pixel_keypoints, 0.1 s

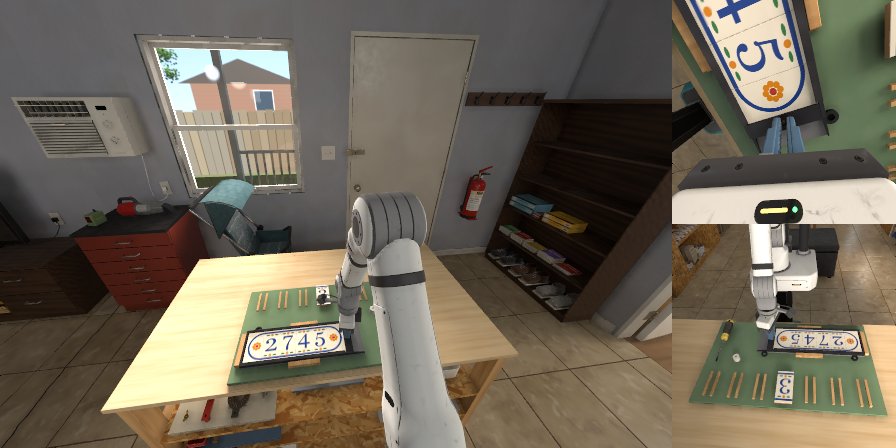R 38 377 778, 0 88 48, 11 -48 87, 8. Camera 749, 0 -88 -48

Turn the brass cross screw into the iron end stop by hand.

R511624501509662508511658493
